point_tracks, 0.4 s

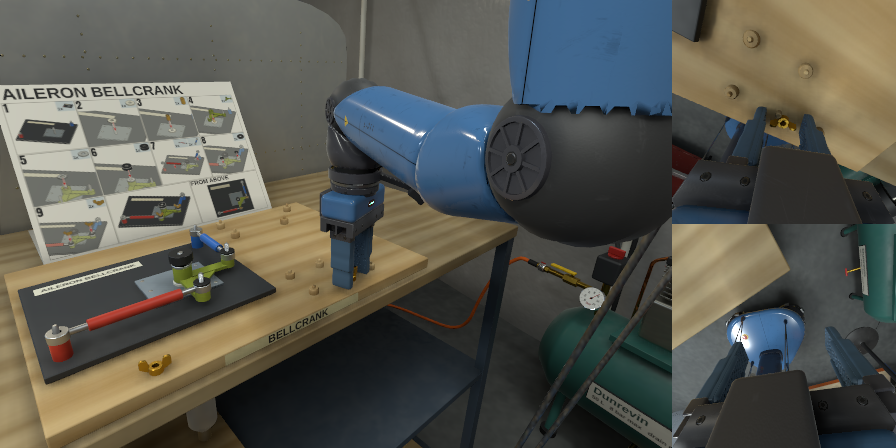R 383 -91 724, -2 93 37, 94 -11 33, 94. L 22 67 580, -2 93 37, 50 -31 81, 42. Camera 308, 2 -93 -37
0: (564.2, 102.6, 0.679)
1: (524.0, 174.6, 0.705)
2: (572.5, 170.0, 0.743)
10: (353.6, 189.8, 0.535)
11: (360.3, 261.7, 0.605)
12: (340.0, 279.1, 0.555)

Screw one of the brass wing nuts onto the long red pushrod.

0: (564.1, 102.6, 0.680)
1: (523.9, 174.6, 0.705)
2: (572.4, 170.0, 0.743)
10: (353.6, 189.8, 0.535)
11: (353.8, 267.3, 0.588)
12: (347.2, 273.0, 0.572)
